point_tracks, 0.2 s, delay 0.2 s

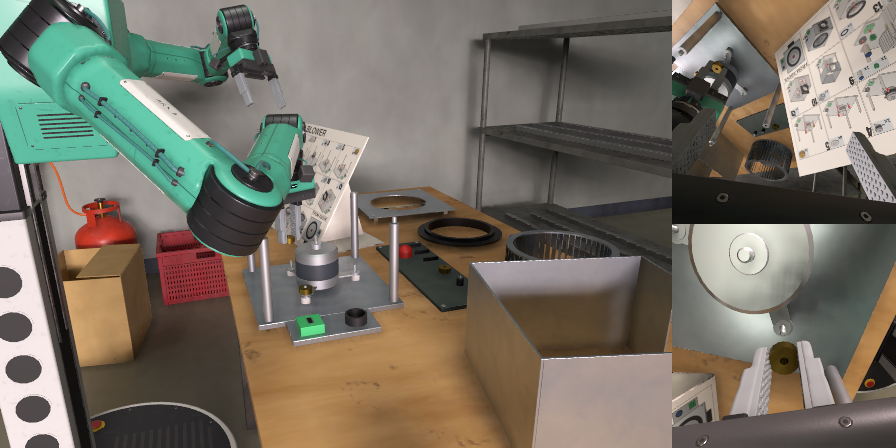R -96 23 1062, 3 96 29, -76 21 -62, 22. L -168 -290 1236, 35 93 -6, 52 -14 84, 110. Base. Camera 439, -3 -95 -30
0: (284.8, 176.7, 1.027)
1: (296.3, 232.2, 1.075)
2: (279.4, 236.8, 1.049)
10: (247.1, 54.7, 1.244)
11: (280.9, 102.4, 1.291)
12: (246.1, 99.0, 1.182)
base: (0.000, 0.000, 0.000)

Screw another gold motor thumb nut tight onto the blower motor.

0: (285.0, 180.2, 1.030)
1: (295.0, 235.8, 1.075)
2: (281.3, 239.7, 1.054)
10: (247.1, 54.7, 1.244)
11: (280.9, 102.4, 1.291)
12: (246.1, 99.1, 1.181)
